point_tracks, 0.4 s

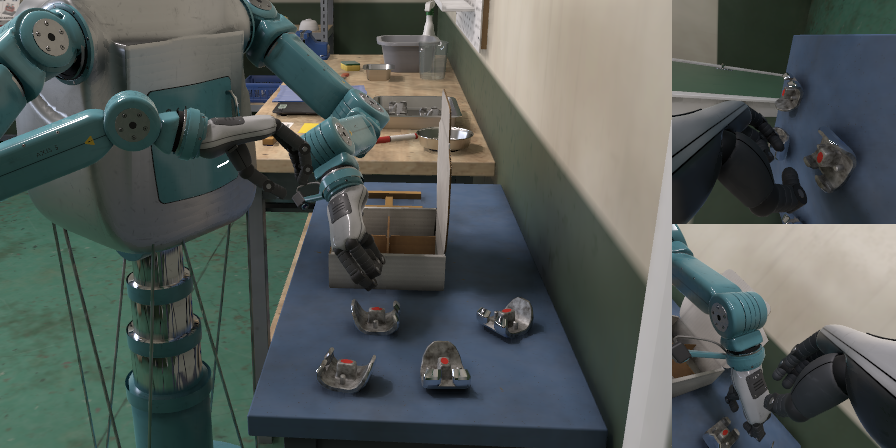R -65 -57 1023, 55 72 43, 79 -62 1, 19, tips 15 30 125, 21 64 126, 4 64 125. L 63 83 1072, 56 80 18, 19 -34 92, 14, tips 17 -26 106, 18 -67 107, 6 -43 75. Base. Camera 1400, -1 -94 -34
0: (233.3, 112.0, 0.972)
1: (276.2, 189.5, 1.022)
2: (298.5, 172.0, 1.023)
3: (0.015, 0.030, 0.125)
4: (0.021, 0.064, 0.126)
5: (0.004, 0.064, 0.125)
10: (331.4, 213.2, 1.050)
11: (380.6, 276.4, 1.088)
12: (377.4, 286.3, 1.056)
13: (0.017, -0.026, 0.106)
14: (0.018, -0.067, 0.107)
15: (0.006, -0.043, 0.075)
base: (0.000, 0.000, 0.000)

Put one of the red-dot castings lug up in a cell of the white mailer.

0: (233.3, 112.1, 0.972)
1: (276.3, 189.5, 1.023)
2: (298.6, 172.1, 1.023)
3: (0.015, 0.030, 0.124)
10: (328.0, 228.5, 1.056)
11: (376.8, 289.9, 1.096)
12: (374.5, 300.2, 1.064)
13: (0.018, -0.026, 0.106)
15: (0.006, -0.043, 0.074)
